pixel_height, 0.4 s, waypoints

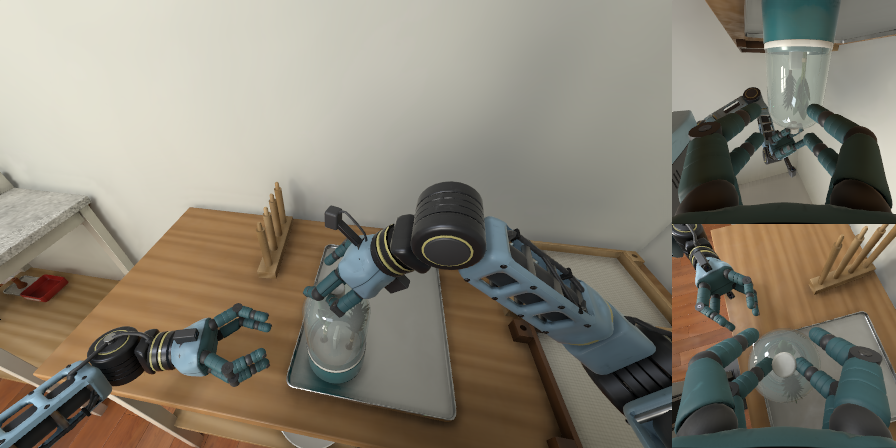R -10 353 261, -56 79 27, 44 0 90, 51, tips 19 -33 131, 19 34 131, -19 19 129, -19 -18 129. L -128 452 215, 99 3 13, -13 0 99, 47, tips 19 31 131, 19 -31 131, -19 -31 131, -19 31 131. Base. Camera 605, 0 66 75, 100 0 0

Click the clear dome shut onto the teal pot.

R328280255500501500501t500500500i500500500m500479492r500521492 L260339152500500500499t500500499i500500499m500499500r500501500 B500500500
